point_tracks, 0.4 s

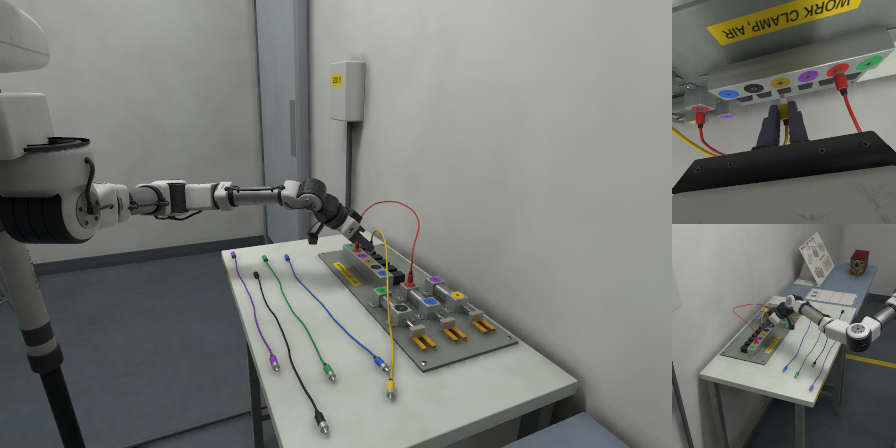R 86 60 1029, 65 58 49, -39 -30 87, 13. Base. Camera 1335, 1 -94 -33
0: (338.1, 219.0, 0.971)
1: (369.3, 246.8, 1.015)
2: (363.8, 242.7, 1.044)
base: (0.000, 0.000, 0.000)

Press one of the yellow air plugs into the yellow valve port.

0: (338.3, 219.9, 0.972)
1: (368.3, 247.0, 1.021)
2: (364.8, 244.3, 1.039)
